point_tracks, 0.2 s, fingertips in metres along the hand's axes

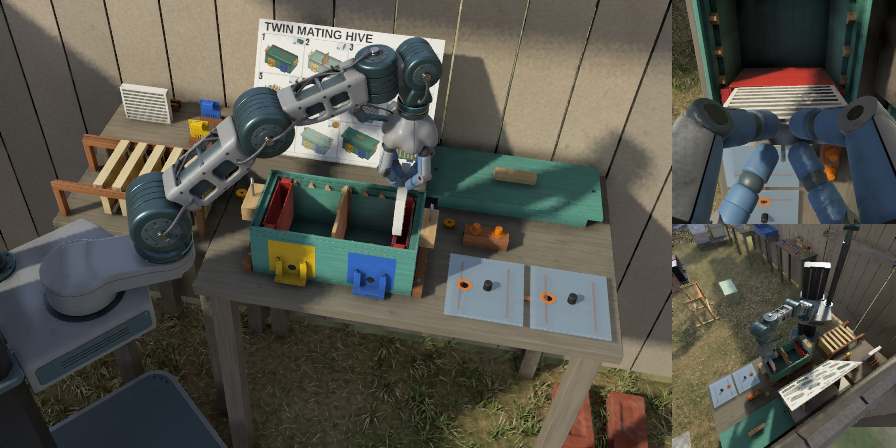R 136 -95 1479, -3 71 71, 83 -38 41, 17, tips 0 -18 157, 19 0 157, 0 18 157, -20 0 157. Base. Camera 1223, 2 -71 -70
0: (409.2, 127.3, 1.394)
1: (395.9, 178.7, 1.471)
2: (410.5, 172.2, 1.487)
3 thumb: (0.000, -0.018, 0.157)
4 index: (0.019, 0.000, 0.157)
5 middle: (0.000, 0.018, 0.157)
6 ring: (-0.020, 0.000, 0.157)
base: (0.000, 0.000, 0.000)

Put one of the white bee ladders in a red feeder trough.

0: (412.5, 130.8, 1.396)
1: (402.2, 180.9, 1.475)
2: (411.1, 177.1, 1.484)
3 thumb: (0.000, -0.005, 0.150)
4 index: (0.000, 0.000, 0.146)
5 middle: (0.000, -0.002, 0.146)
6 ring: (0.000, 0.000, 0.146)
